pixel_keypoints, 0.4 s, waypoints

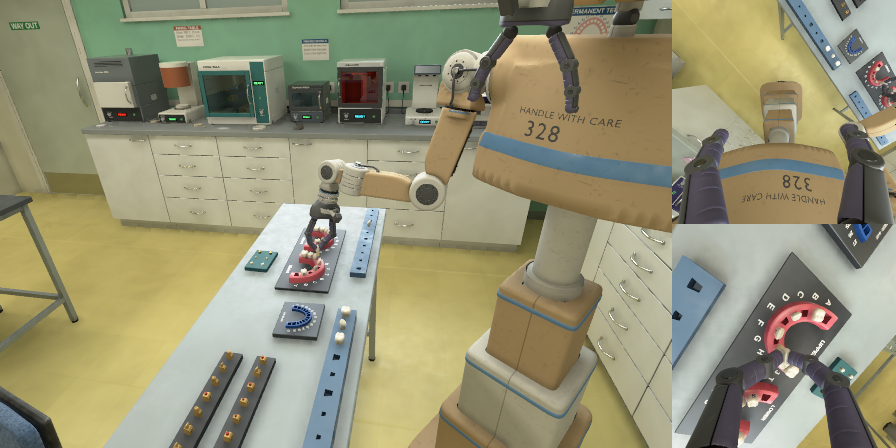R -55 66 1152, -20 91 36, -89 -1 -46, 1, tips 0 -8 145, 0 10 146. L 277 -191 570, 3 89 46, -67 -33 67, 126, tips 0 75 146, 0 -74 147. Base. Camera 679, -3 -89 -46

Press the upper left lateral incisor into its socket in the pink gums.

R493480509483534503480534506t500524485i500463474 L698174500637303500733318500 B500500500
